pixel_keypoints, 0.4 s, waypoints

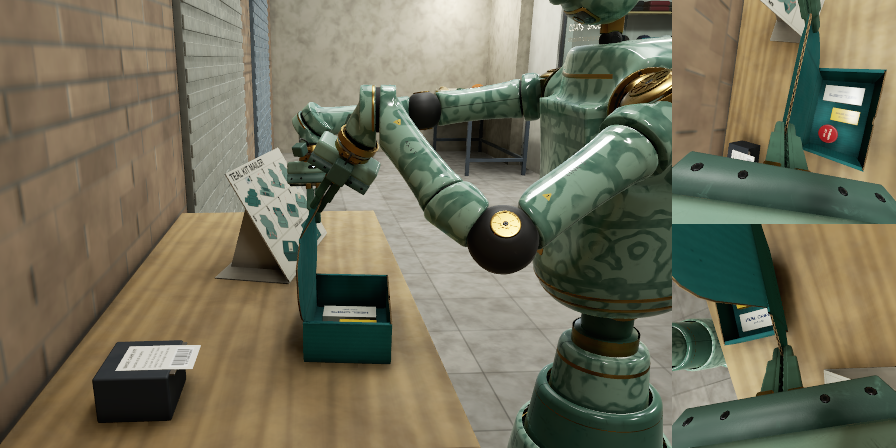R -46 -14 1260, 2 100 -9, -100 3 7, 2. L -30 -38 1034, -46 68 57, 86 50 9, 2. Base. Camera 525, 0 -96 -27

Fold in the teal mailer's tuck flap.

R471409501478489501471490501 L545451514492493506487480505 B500500500
